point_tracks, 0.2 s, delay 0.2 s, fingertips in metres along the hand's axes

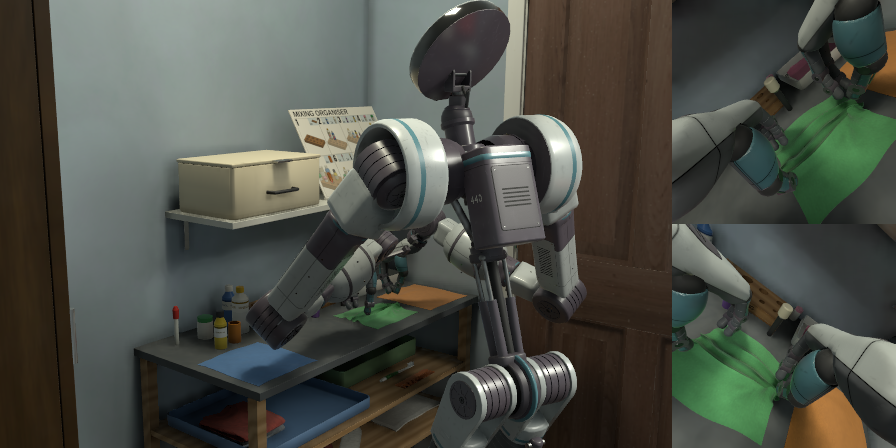R 181 202 2401, 1 98 19, -80 -10 59, 1, tips 21 47 152, 31 69 155, 6 67 154. L 73 245 2289, -1 98 19, 56 16 -81, 52, tips 21 -22 153, 30 -93 155, 6 -94 155. Base. Camera 718, 0 -98 -19
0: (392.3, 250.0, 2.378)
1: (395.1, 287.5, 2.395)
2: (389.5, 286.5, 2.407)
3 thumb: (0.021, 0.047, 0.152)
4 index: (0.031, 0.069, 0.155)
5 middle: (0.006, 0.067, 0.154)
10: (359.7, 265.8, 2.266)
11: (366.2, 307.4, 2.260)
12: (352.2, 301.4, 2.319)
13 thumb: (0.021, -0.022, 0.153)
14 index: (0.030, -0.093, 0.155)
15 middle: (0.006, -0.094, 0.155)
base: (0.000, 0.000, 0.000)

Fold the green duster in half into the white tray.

0: (392.0, 253.2, 2.379)
1: (398.4, 291.4, 2.388)
2: (384.9, 288.9, 2.416)
3 thumb: (0.021, 0.032, 0.153)
4 index: (0.031, 0.084, 0.155)
5 middle: (0.006, 0.082, 0.154)
10: (359.6, 266.8, 2.267)
11: (364.1, 307.6, 2.269)
12: (354.1, 303.3, 2.311)
13 thumb: (0.021, -0.032, 0.153)
14 index: (0.030, -0.082, 0.155)
15 middle: (0.006, -0.083, 0.155)
